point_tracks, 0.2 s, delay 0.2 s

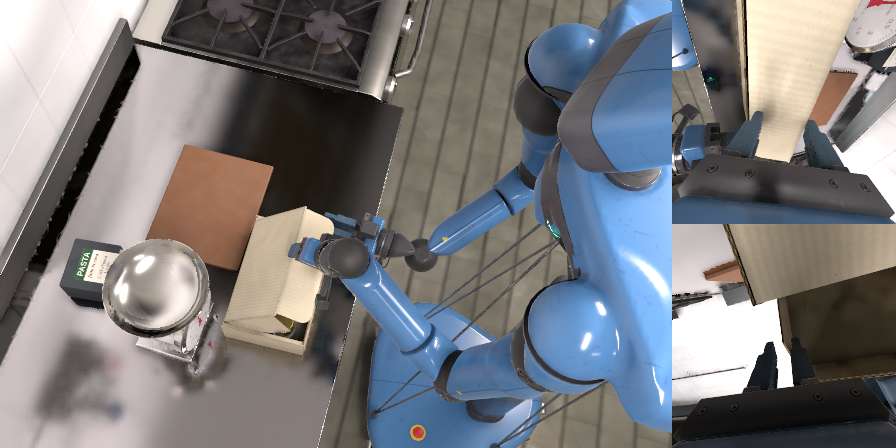R -21 0 1588, -94 -31 10, -32 81 -48, 22. L -59 69 1477, -37 4 93, -86 -38 -33, 58. Base. Camera 2469, 5 -42 -90
0: (376.3, 239.7, 1.576)
1: (328.9, 215.4, 1.598)
2: (322.8, 230.6, 1.578)
10: (327.1, 256.6, 1.366)
11: (290.4, 249.1, 1.465)
12: (323.0, 262.8, 1.490)
base: (0.000, 0.000, 0.000)

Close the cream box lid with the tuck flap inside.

0: (379.6, 213.9, 1.546)
1: (332.0, 195.3, 1.591)
2: (326.1, 211.5, 1.576)
10: (325.8, 257.0, 1.369)
11: (289.4, 250.0, 1.468)
12: (322.2, 263.4, 1.493)
